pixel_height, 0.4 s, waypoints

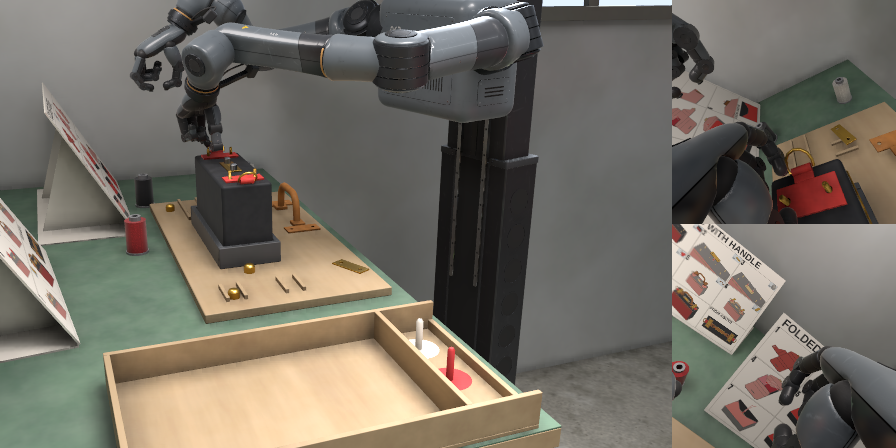R -367 234 1543, 0 100 0, -93 0 -37, 9, tips 17 29 107, 25 64 109, 6 44 75, -13 40 67. L -251 338 1453, 13 99 4, 58 -5 -82, 19, tips 17 -22 107, 26 -70 109, 6 -44 73, -13 -41 63. Base. Camera 519, 0 32 95, 100 -1 0

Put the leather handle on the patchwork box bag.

R158089286500500500501t500500501i500500500m500500500r500500500 L239132211497447504499t500499500i500501500m500500502r500500502 B500500500
